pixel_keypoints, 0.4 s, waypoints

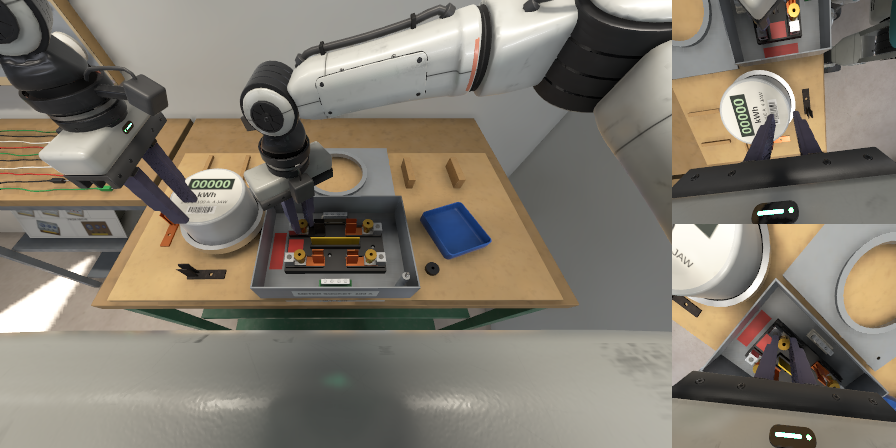R -71 -2 474, 0 54 84, 82 -48 31, 20. L -264 -30 386, 0 54 84, 0 84 -54, 34. Base. Head 0 57. Camera 473, 0 -54 -84

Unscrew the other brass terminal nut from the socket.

R456439499464503502466491498 L293388499341492500352455500 B500500500 E500499
